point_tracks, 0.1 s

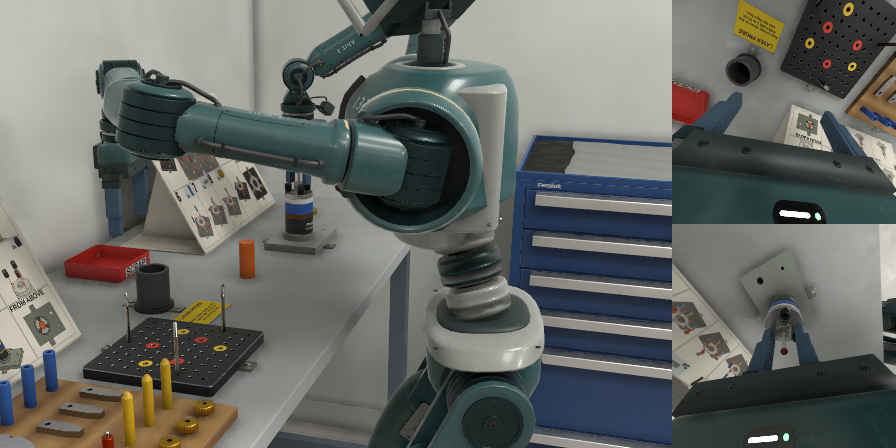R -76 -95 1843, 0 96 28, 87 14 -47, 28. L -319 -12 1396, -1 96 28, -10 28 -95, 110. Base. Camera 570, 1 -96 -28
0: (297.2, 118.1, 1.809)
1: (287.7, 175.2, 1.854)
2: (307.7, 177.9, 1.831)
10: (123.6, 138.8, 1.362)
11: (114.1, 227.3, 1.334)
12: (141.1, 204.5, 1.458)
base: (0.000, 0.000, 0.000)

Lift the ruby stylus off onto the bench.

0: (297.2, 118.6, 1.810)
1: (293.5, 176.4, 1.848)
2: (301.9, 177.6, 1.838)
10: (123.5, 138.9, 1.362)
11: (114.0, 227.4, 1.334)
12: (141.0, 204.6, 1.458)
